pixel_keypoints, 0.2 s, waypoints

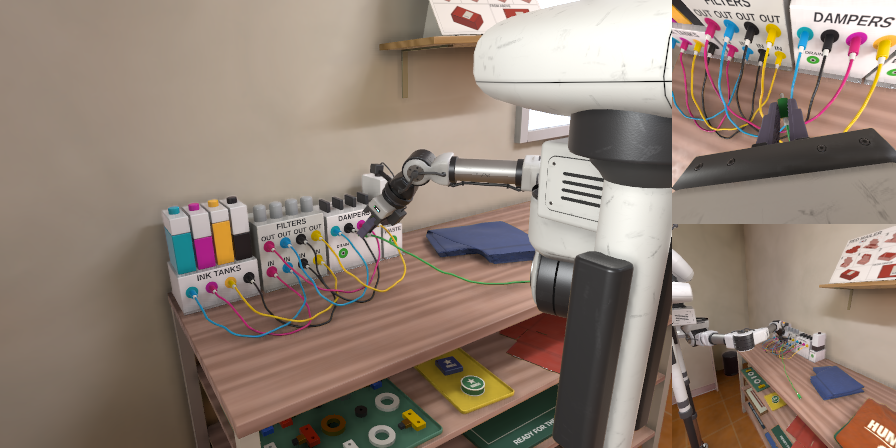R 72 17 1161, -49 62 61, 59 -28 76, 13. Base. Camera 532, -6 -95 -31

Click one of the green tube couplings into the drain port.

R546456519519503532525500521 B500500500
